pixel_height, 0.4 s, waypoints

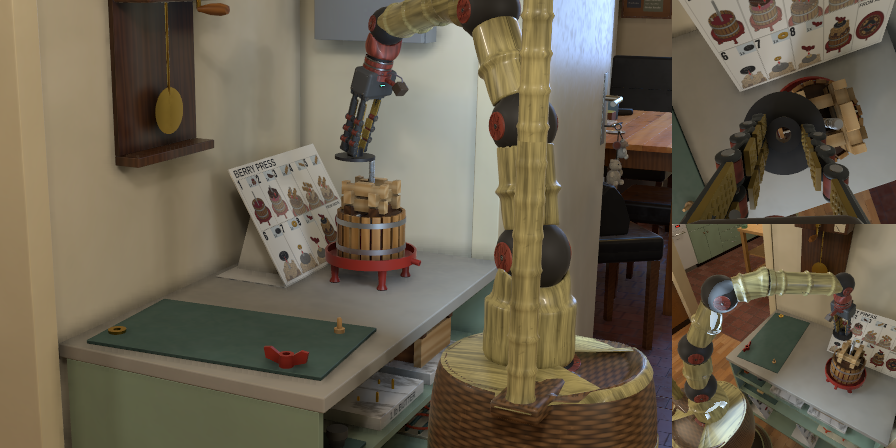R 49 381 2335, -23 95 20, 69 1 73, 34. Base. Camera 715, 0 24 97, 100 0 0

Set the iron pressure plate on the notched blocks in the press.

R371138337501502499466 B500500500
